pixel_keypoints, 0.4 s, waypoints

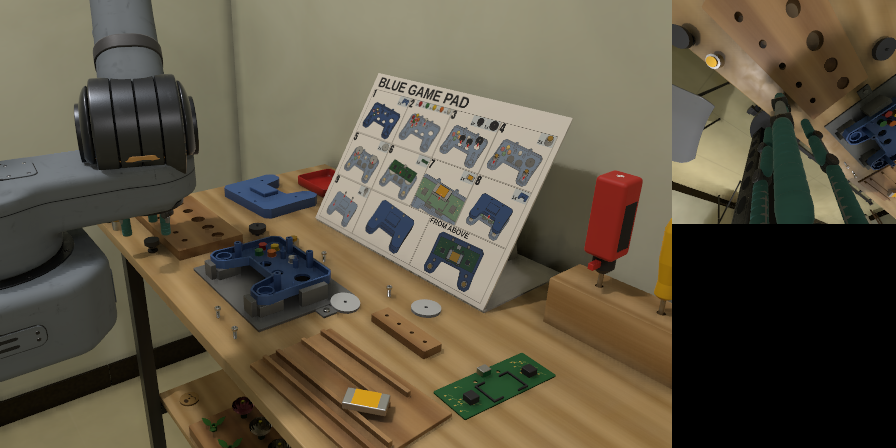R -318 -2 1062, 0 91 41, 83 -23 51, 57. Base. Camera 486, 0 -91 -41

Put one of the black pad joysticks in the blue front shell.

R305398501291506501336490501
